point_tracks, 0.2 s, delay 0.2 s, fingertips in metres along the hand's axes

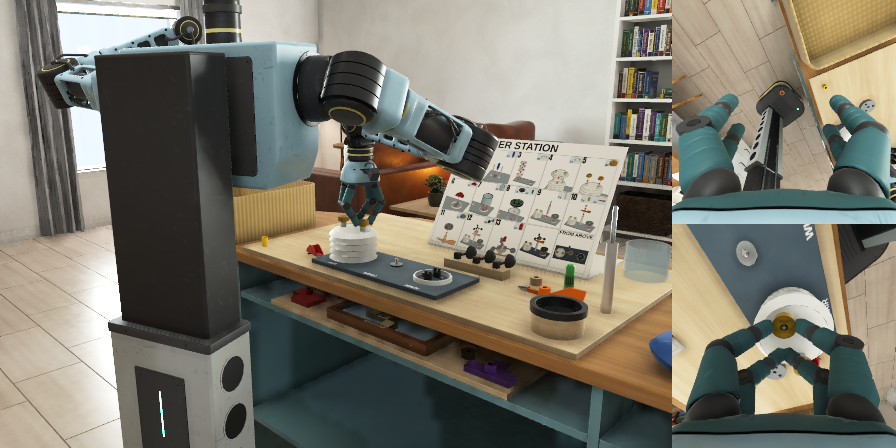R 55 -13 1382, 1 97 24, -93 10 -34, 18, tips 18 -17 130, 19 17 130, -19 5 130, -19 -5 130. L -353 -248 1500, 2 97 24, 94 -10 32, 94, tips 19 55 131, 19 -55 131, -19 -55 131, -19 55 131. Base. Camera 1292, -2 -97 -23
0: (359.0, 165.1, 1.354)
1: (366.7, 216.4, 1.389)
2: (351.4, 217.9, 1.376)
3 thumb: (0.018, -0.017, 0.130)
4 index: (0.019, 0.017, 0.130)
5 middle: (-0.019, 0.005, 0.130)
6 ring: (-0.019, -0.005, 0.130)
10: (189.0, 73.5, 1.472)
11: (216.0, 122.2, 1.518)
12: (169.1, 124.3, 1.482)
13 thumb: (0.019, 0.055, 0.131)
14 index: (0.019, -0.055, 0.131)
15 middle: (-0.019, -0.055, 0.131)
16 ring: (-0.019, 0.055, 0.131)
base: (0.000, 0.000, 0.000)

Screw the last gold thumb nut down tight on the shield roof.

0: (360.6, 164.7, 1.354)
1: (365.8, 216.6, 1.384)
2: (355.8, 217.0, 1.382)
3 thumb: (0.019, 0.011, 0.114)
4 index: (0.019, -0.026, 0.100)
5 middle: (-0.019, -0.033, 0.097)
6 ring: (-0.019, 0.033, 0.097)
10: (188.9, 73.5, 1.472)
11: (215.9, 122.2, 1.518)
12: (168.9, 124.3, 1.482)
13 thumb: (0.019, 0.056, 0.131)
14 index: (0.019, -0.055, 0.130)
